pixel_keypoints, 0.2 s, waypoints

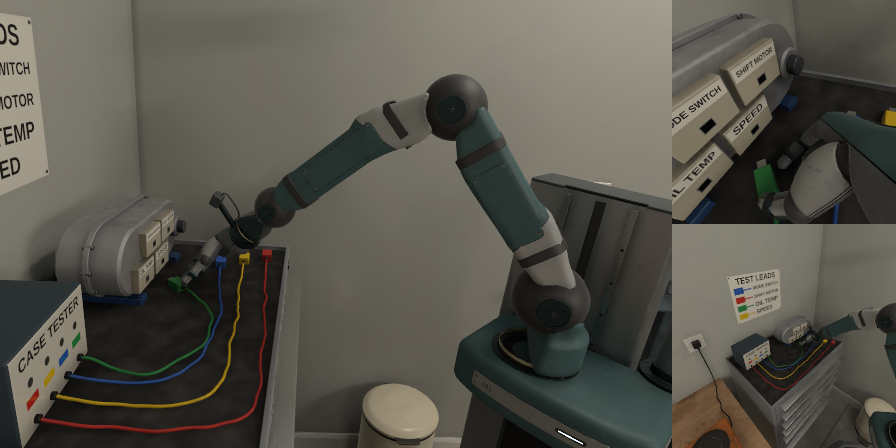R -294 104 906, -67 72 -19, -31 -3 95, 20, tips 15 22 124, 15 71 125, 6 44 74. Base. Camera 448, 9 -94 -33

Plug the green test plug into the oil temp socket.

R387520479341587478341583472t500500500i500500500m500500500 B500500500
